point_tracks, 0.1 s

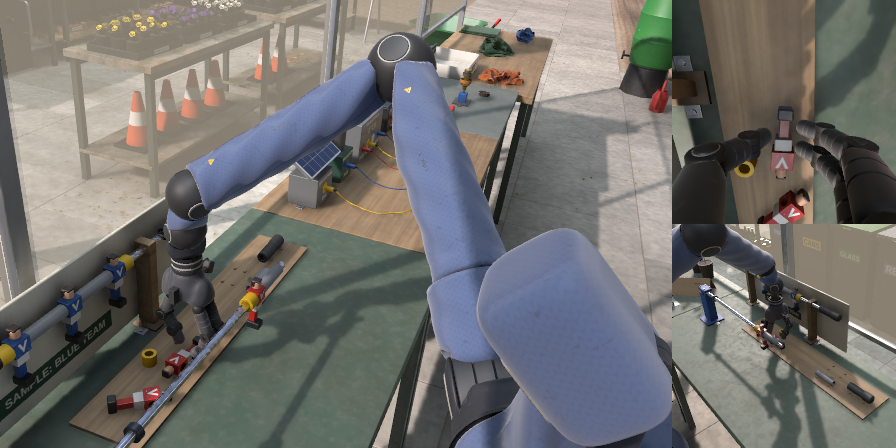R -303 240 1310, -8 87 48, 89 28 -35, 31, tips 0 -28 176, 15 26 178, -15 26 178. Base. Camera 1739, 10 -87 -48
0: (186.9, 291.3, 1.252)
1: (178.8, 334.9, 1.319)
2: (198.7, 343.3, 1.301)
3: (0.000, -0.028, 0.176)
4: (0.015, 0.026, 0.178)
5: (-0.015, 0.026, 0.178)
base: (0.000, 0.000, 0.000)

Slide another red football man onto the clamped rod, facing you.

0: (187.3, 298.6, 1.261)
1: (180.2, 341.9, 1.326)
2: (196.9, 349.3, 1.311)
3: (0.000, -0.024, 0.176)
4: (0.015, 0.021, 0.178)
5: (-0.015, 0.021, 0.178)
